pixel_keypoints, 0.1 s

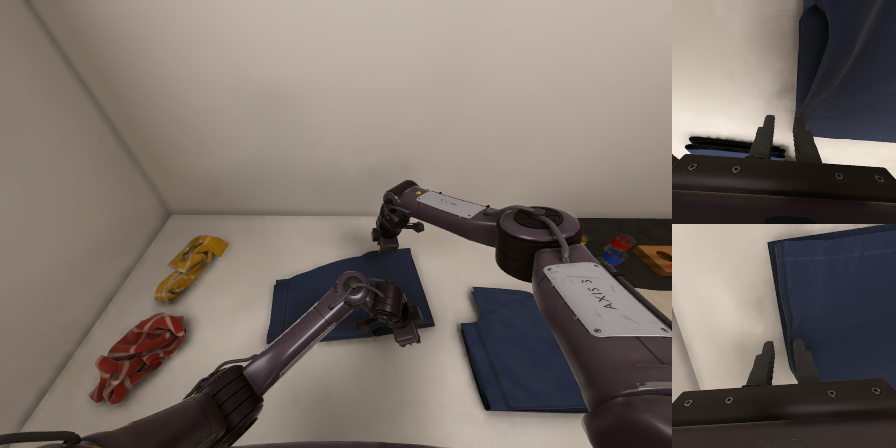R 157 79 837, -2 50 87, 7 87 -50, 22. L 207 283 644, 49 58 65, -8 -72 69, 22. Base. Head 0 46. Camera 1502, 0 -69 -72

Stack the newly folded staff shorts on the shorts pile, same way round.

R552501480543519483546536482 L561630475574642479579665478 B500500500 E500501
